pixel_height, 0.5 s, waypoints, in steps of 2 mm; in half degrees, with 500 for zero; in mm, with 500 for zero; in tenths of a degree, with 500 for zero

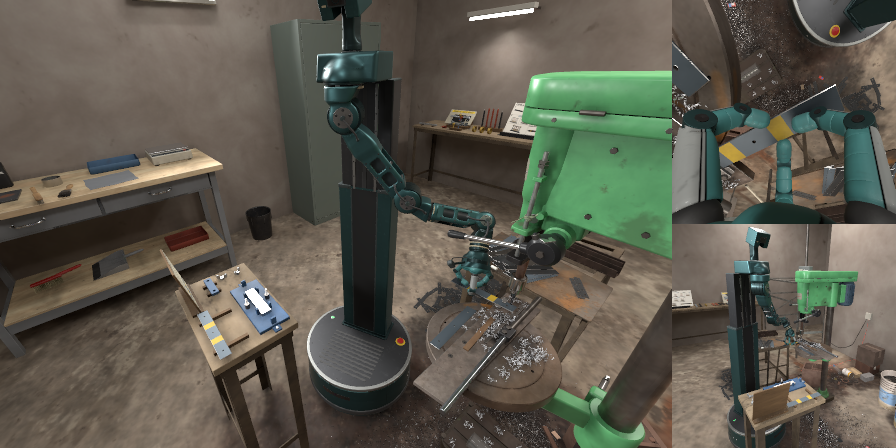R 449 733 841, 0 100 1, 37 -1 93, 30, tips 0 -26 137, 16 9 134, -22 12 137. Base. Camera 1503, -2 47 88, 100 4 0

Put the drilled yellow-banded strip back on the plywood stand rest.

R454277390499500500486t500504498i500500500m505497497 B500500501
